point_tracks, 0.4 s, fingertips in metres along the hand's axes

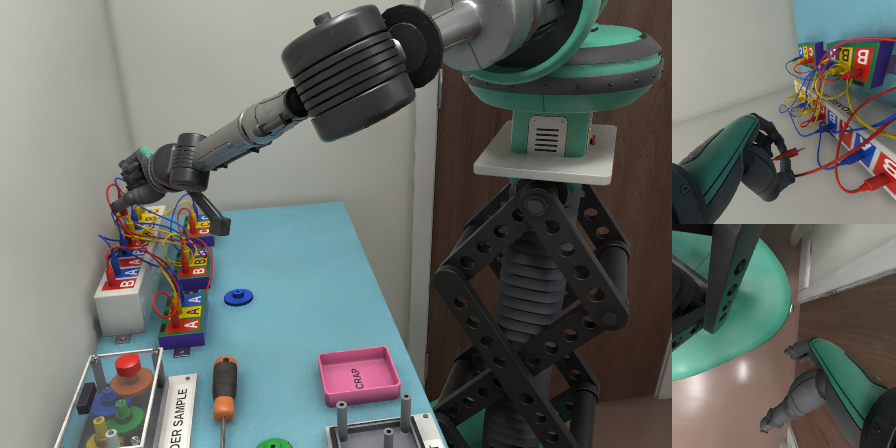R 481 298 1393, 66 75 8, -62 48 63, 96, tips 15 -12 123, 21 106 124, 4 106 125, -13 107 122, -28 104 102. L -349 -34 894, -88 40 24, -6 41 -91, 1, tips 18 -34 106, 19 -55 108, 7 -45 63, -10 -43 56, -22 -42 51. Base. Camera 1319, -3 -91 -42
0: (497.9, 307.4, 1.383)
1: (548.6, 334.8, 1.356)
2: (509.7, 350.7, 1.429)
3 thumb: (0.015, -0.012, 0.123)
4 index: (0.021, 0.106, 0.124)
5 middle: (0.004, 0.106, 0.125)
6 ring: (-0.013, 0.107, 0.122)
7 little: (-0.028, 0.104, 0.102)
10: (177.3, 169.7, 0.865)
11: (113.4, 204.3, 0.885)
12: (118.9, 199.3, 0.904)
13 thumb: (0.018, -0.034, 0.106)
14 index: (0.019, -0.055, 0.108)
15 middle: (0.007, -0.045, 0.063)
16 ring: (-0.010, -0.043, 0.056)
17 little: (-0.022, -0.042, 0.051)
base: (0.000, 0.000, 0.000)

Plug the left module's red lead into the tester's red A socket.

0: (497.9, 307.4, 1.383)
1: (548.6, 334.9, 1.356)
2: (509.7, 350.8, 1.429)
10: (177.8, 169.4, 0.902)
11: (112.5, 210.7, 0.886)
12: (113.1, 206.0, 0.904)
13 thumb: (0.018, -0.041, 0.103)
14 index: (0.020, -0.046, 0.104)
15 middle: (0.007, -0.044, 0.063)
16 ring: (-0.011, -0.043, 0.056)
17 little: (-0.022, -0.042, 0.050)
